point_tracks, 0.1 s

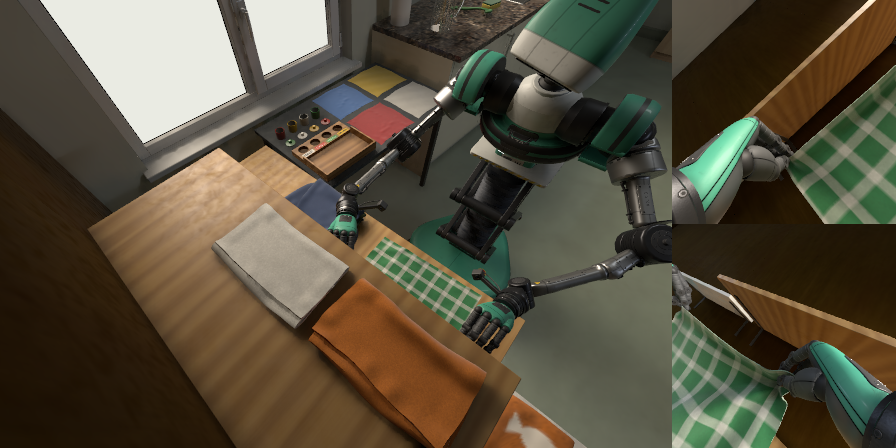R 30 104 811, -7 100 -4, -12 -5 -99, 0, tips 16 53 123, 22 63 126, 3 45 125, -13 47 121, -28 49 109. L 277 262 669, -67 74 -6, 43 45 78, 0, tips 13 -49 122, 22 -52 126, 2 -51 128, -12 -47 122, -28 -49 109. Base. Camera 949, -6 -58 -81
0: (349.1, 217.4, 0.817)
1: (346.4, 261.7, 0.821)
2: (345.7, 262.3, 0.801)
3: (0.016, 0.053, 0.123)
4: (0.022, 0.063, 0.126)
5: (0.003, 0.045, 0.125)
6: (-0.013, 0.047, 0.121)
7: (-0.028, 0.049, 0.109)
10: (495.1, 300.6, 0.677)
11: (460.8, 342.2, 0.677)
12: (459.9, 340.9, 0.661)
13: (0.013, -0.049, 0.122)
14: (0.022, -0.052, 0.126)
15: (0.002, -0.051, 0.128)
16: (-0.012, -0.047, 0.122)
17: (-0.028, -0.049, 0.109)
base: (0.000, 0.000, 0.000)

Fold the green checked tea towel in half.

0: (352.2, 215.2, 0.826)
1: (349.5, 259.0, 0.830)
2: (349.0, 259.5, 0.811)
3: (0.018, 0.067, 0.116)
4: (0.020, 0.049, 0.121)
5: (0.005, 0.040, 0.122)
6: (-0.013, 0.047, 0.122)
10: (496.8, 297.0, 0.688)
11: (463.2, 338.0, 0.688)
12: (462.3, 336.5, 0.673)
13: (0.017, -0.062, 0.116)
14: (0.020, -0.037, 0.120)
15: (0.005, -0.041, 0.122)
17: (-0.028, -0.050, 0.109)
